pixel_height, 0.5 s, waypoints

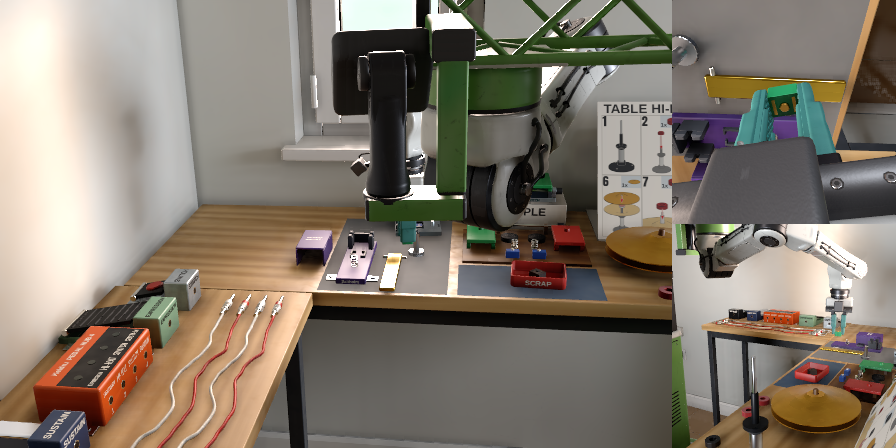R 114 543 1389, 0 100 0, 7 0 -100, 23. Base. Camera 633, -1 35 94, 100 4 0

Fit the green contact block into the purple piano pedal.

R378223093500425500490 B500500500
